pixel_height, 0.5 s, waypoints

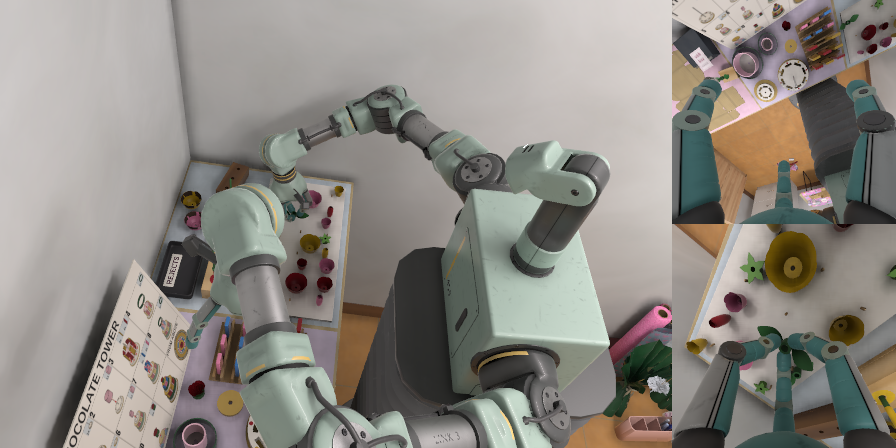R 21 1217 993, 21 98 1, -98 21 -5, 11, tips 0 -13 147, 12 7 147, -13 7 146. L -49 771 419, 0 100 0, 4 0 100, 142, tips 0 82 147, 71 -41 147, -71 -41 147. Base. Camera 1291, 9 78 62, 99 -11 0

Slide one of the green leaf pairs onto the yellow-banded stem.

R279199120502429495489t500502499i496497498m504498498 L245319519 B500500500
